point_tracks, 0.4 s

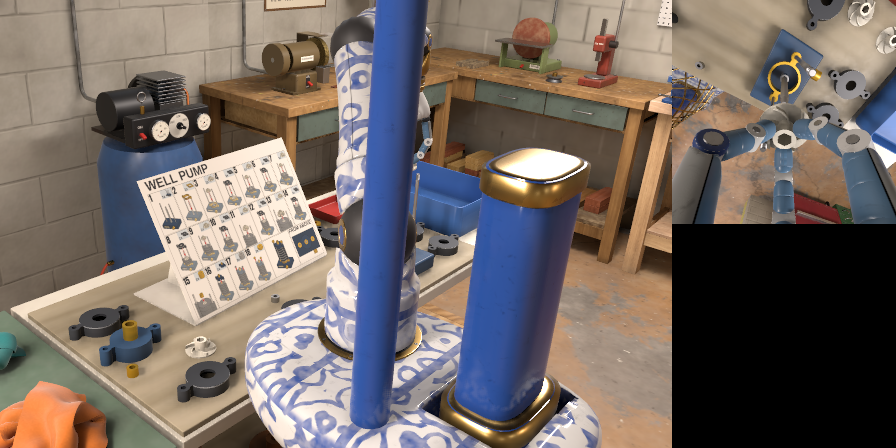R 153 -150 1507, -4 92 39, 66 -27 70, 20, tips 0 -17 147, 16 9 146, -16 9 147. Base. Camera 737, 4 -92 -40
0: (408.2, 102.1, 1.460)
1: (398.6, 157.4, 1.493)
2: (409.2, 153.8, 1.521)
3: (0.000, -0.017, 0.147)
4: (0.016, 0.009, 0.146)
5: (-0.016, 0.009, 0.147)
base: (0.000, 0.000, 0.000)

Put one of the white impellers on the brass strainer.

0: (401.2, 121.7, 1.480)
1: (393.7, 175.1, 1.518)
2: (400.6, 172.6, 1.536)
3: (0.000, -0.014, 0.145)
4: (0.012, 0.007, 0.144)
5: (-0.012, 0.005, 0.145)
